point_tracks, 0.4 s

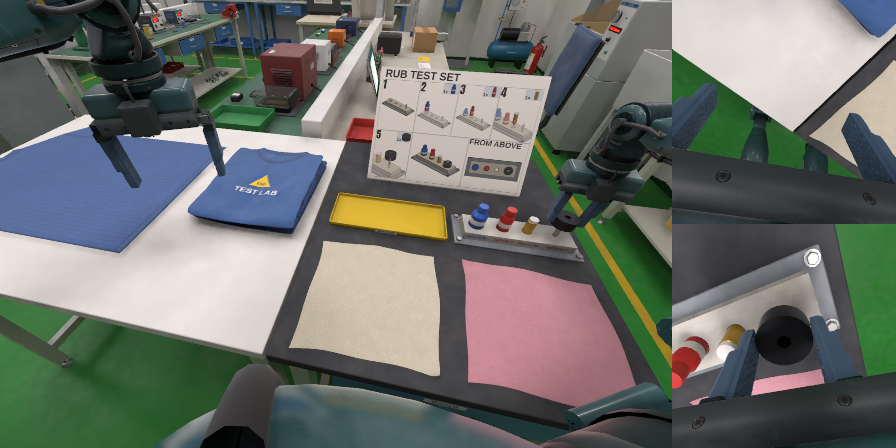R 493 -14 593, 0 72 70, 94 24 -25, 45. L -236 -77 415, 0 72 69, 97 -17 18, 110. Base. Camera 1280, 0 -72 -69
0: (604.4, 168.3, 0.510)
1: (549.1, 212.9, 0.602)
2: (584.4, 220.1, 0.585)
10: (137.1, 85.5, 0.332)
11: (222.1, 165.1, 0.427)
12: (128.6, 177.4, 0.404)
base: (0.000, 0.000, 0.000)

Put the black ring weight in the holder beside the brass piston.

0: (601.4, 172.7, 0.516)
1: (549.8, 216.7, 0.606)
2: (579.3, 222.8, 0.592)
10: (136.8, 85.5, 0.332)
11: (221.9, 165.2, 0.427)
12: (128.4, 177.4, 0.403)
